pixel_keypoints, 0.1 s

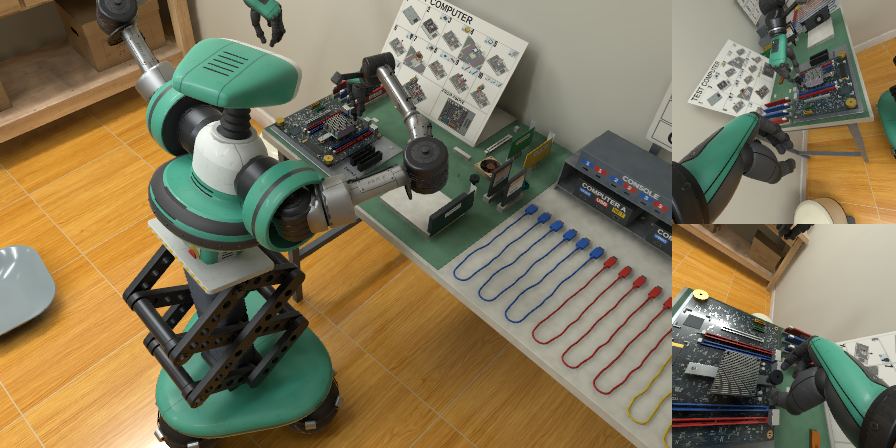R 57 -321 1689, 2 67 74, -34 -69 63, 19, tips 15 23 124, 15 71 126, 6 44 73, -10 40 64, -22 40 58. L -192 -523 1749, 2 67 74, -94 -24 24, 13, tips 15 -33 125, 24 -61 126, 7 -61 126, -10 -41 66, -21 -39 59. Base. Camera 1964, -1 -67 -74

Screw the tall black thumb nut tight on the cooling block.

R521269502524328504516321498t500501500i500499500m500500500r500500502l500500500 L428166500426222501438226500t500500500i500500500m500501500r500500500l500500500 B500500500
